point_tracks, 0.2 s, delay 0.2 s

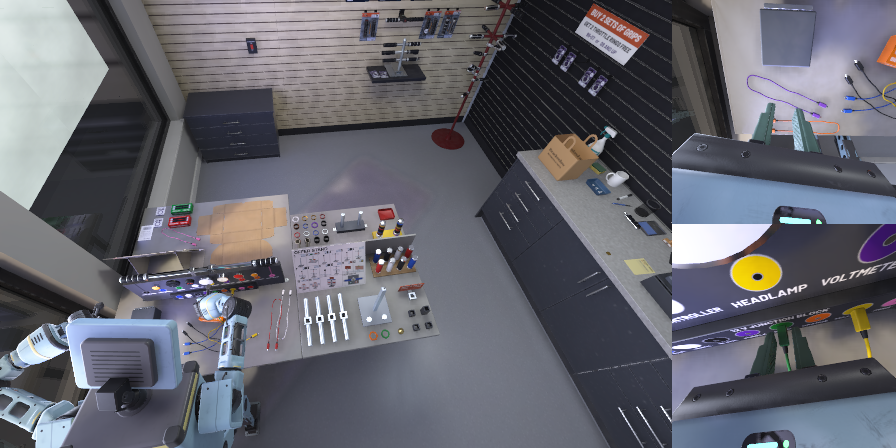R -700 408 1622, -13 -6 99, 99 -11 12, 23. L -1028 498 1311, -3 50 87, 100 5 1, 26. Base. Camera 1642, 3 -57 -82
0: (207.0, 300.7, 1.503)
1: (209.9, 294.3, 1.619)
2: (217.6, 293.3, 1.624)
10: (96.4, 324.9, 1.207)
11: (119.5, 329.9, 1.311)
12: (109.7, 329.5, 1.311)
base: (0.000, 0.000, 0.000)

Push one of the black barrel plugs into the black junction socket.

0: (206.7, 301.3, 1.497)
1: (209.3, 294.9, 1.613)
2: (217.6, 293.8, 1.619)
10: (96.4, 324.9, 1.207)
11: (119.5, 330.0, 1.311)
12: (109.7, 329.5, 1.311)
